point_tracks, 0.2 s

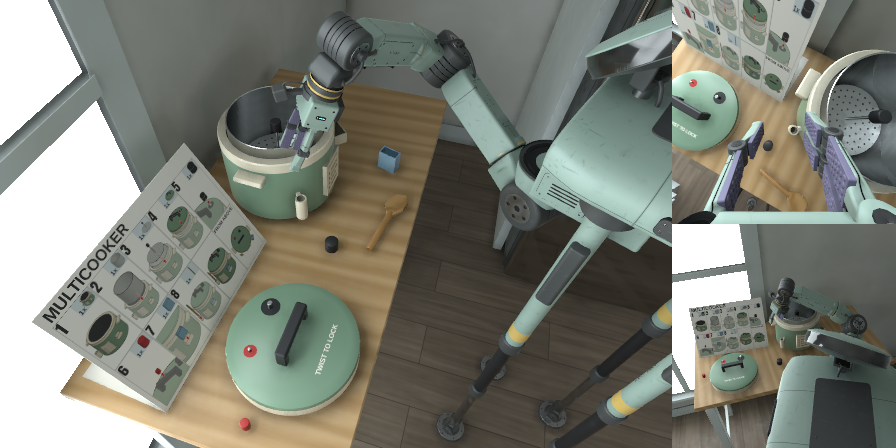R -80 -141 924, -39 62 68, -19 -78 60, 51. Base. Camera 911, 0 -62 -79
0: (315.8, 102.3, 0.842)
1: (296.3, 163.9, 0.903)
2: (291.4, 138.7, 0.945)
base: (0.000, 0.000, 0.000)

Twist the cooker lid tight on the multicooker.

0: (315.6, 119.4, 0.822)
1: (300.2, 183.7, 0.879)
2: (288.9, 158.2, 0.920)
